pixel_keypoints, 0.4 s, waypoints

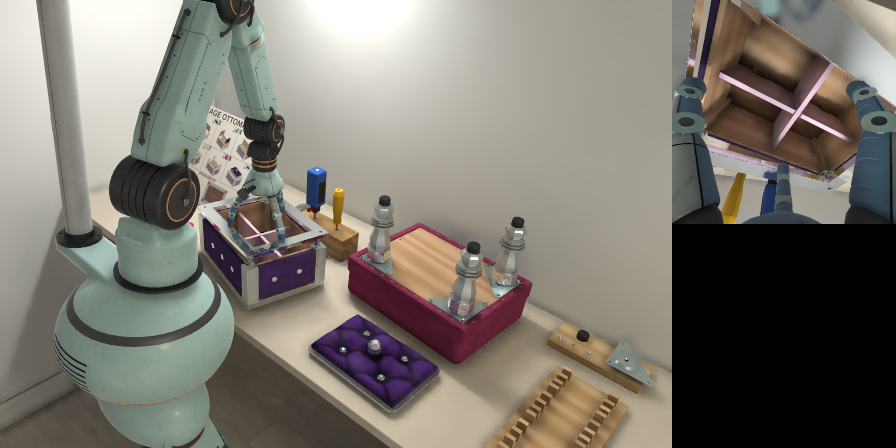R -182 -9 1439, -7 85 52, -54 -47 70, 142, tips 0 -94 141, 72 39 146, -71 40 147. Base. Camera 903, 6 -86 -51

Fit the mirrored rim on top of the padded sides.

R429430502442517505414469503t500490494i521510487m479509487
